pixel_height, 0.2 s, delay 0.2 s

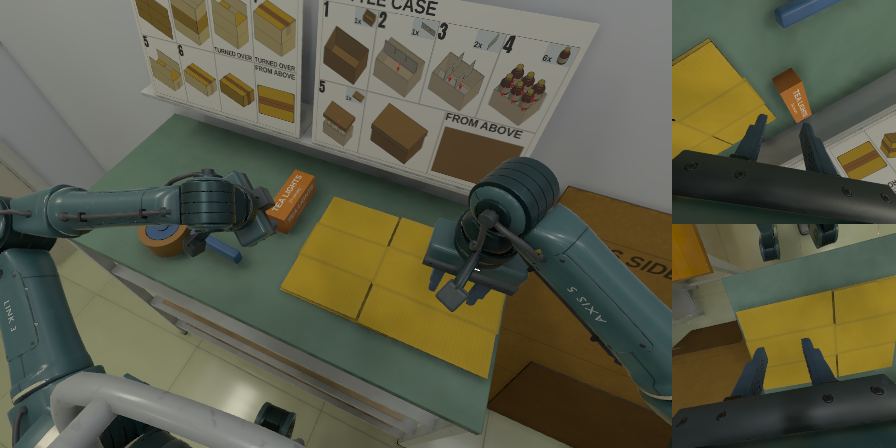R 165 461 206, 0 100 0, -91 0 41, 44. L -140 500 379, 11 82 56, -47 -45 76, 43. Base. Camera 679, -1 82 57, 100 1 0

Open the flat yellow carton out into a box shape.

R465290201500500500456 L282196170555559527457 B500500500
